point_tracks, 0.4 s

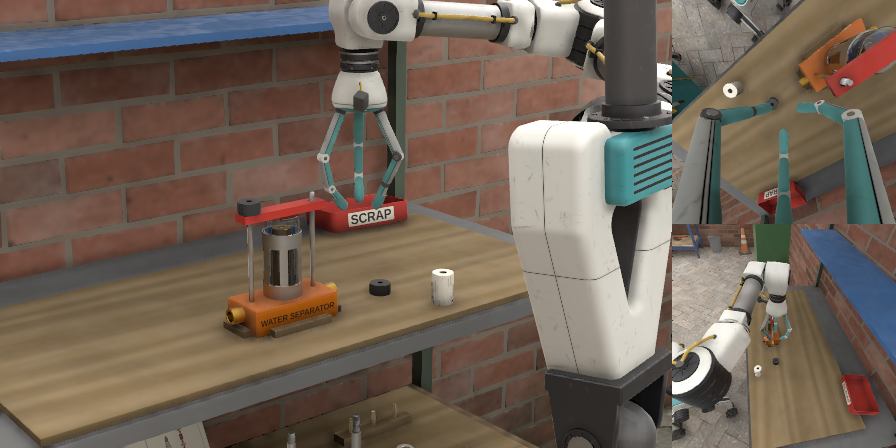R 37 -38 1743, 1 96 28, -87 -13 47, 44, tips 0 -28 199, 25 14 199, -25 14 199. Base. Camera 637, -1 -96 -29
0: (358.4, 122.9, 1.709)
1: (376.9, 201.4, 1.728)
2: (340.6, 196.4, 1.758)
3: (0.000, -0.028, 0.199)
4: (0.025, 0.014, 0.199)
5: (-0.025, 0.014, 0.199)
base: (0.000, 0.000, 0.000)

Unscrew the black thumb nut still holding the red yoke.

0: (302.6, 91.8, 1.632)
1: (304.0, 177.1, 1.634)
2: (303.3, 166.9, 1.696)
